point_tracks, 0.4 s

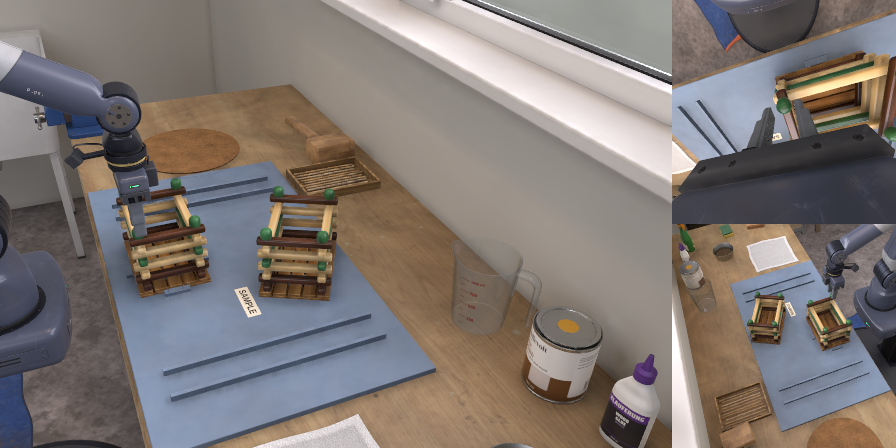R -357 0 1173, -1 85 53, -41 -49 77, 31. Base. Camera 794, 2 -85 -53
0: (126.6, 163.6, 1.110)
1: (139.7, 230.1, 1.154)
2: (134.6, 216.3, 1.193)
base: (0.000, 0.000, 0.000)

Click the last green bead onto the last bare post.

0: (128.2, 171.2, 1.118)
1: (141.0, 236.8, 1.163)
2: (136.1, 223.2, 1.201)
